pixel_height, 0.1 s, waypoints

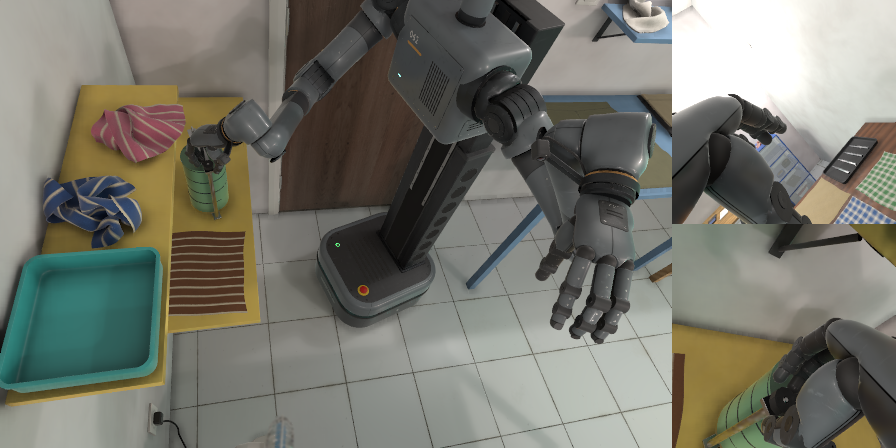R -210 794 690, -5 100 2, -90 -5 43, 33, tips 16 22 123, 26 71 124, 6 71 124, -13 40 66. L 348 448 222, -16 87 -48, 27 50 82, 96, tips 17 13 122, 29 -106 123, 6 -107 125, -18 -107 121. Base. Camera 1026, 11 82 56, 99 -14 0

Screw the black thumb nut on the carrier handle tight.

R206163232500473500501t500499500i500500500m500500500r500500499 L554294580500499500500 B500500500
